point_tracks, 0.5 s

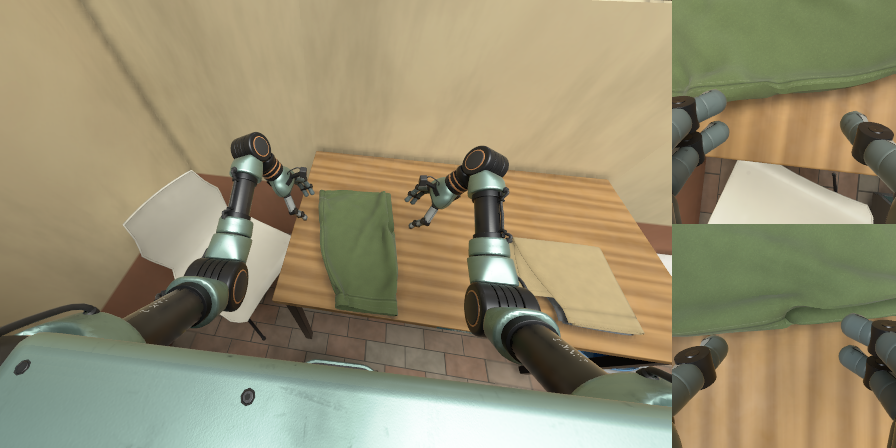R 232 -37 737, -46 41 79, 11 -85 51, 74, tips 0 -46 146, 12 45 147, -12 45 147. L -94 -63 755, 47 49 73, -9 85 -52, 74, tips 0 47 146, 12 -45 147, -12 -45 147. Base. Camera 740, 0 -56 -83
0: (443.3, 190.2, 0.642)
1: (412.2, 223.9, 0.713)
2: (410.7, 198.4, 0.761)
3: (0.000, -0.046, 0.146)
4: (0.012, 0.045, 0.147)
5: (-0.012, 0.045, 0.147)
10: (280.4, 178.5, 0.667)
11: (302.4, 215.4, 0.730)
12: (307.1, 190.8, 0.779)
13: (0.000, 0.047, 0.146)
14: (0.012, -0.045, 0.147)
15: (-0.012, -0.045, 0.147)
base: (0.000, 0.000, 0.000)

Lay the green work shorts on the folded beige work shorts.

0: (425.4, 194.4, 0.668)
1: (400.3, 228.4, 0.739)
2: (399.6, 203.6, 0.790)
3: (0.000, -0.047, 0.146)
10: (295.1, 184.7, 0.691)
11: (312.9, 220.9, 0.755)
12: (317.2, 196.9, 0.806)
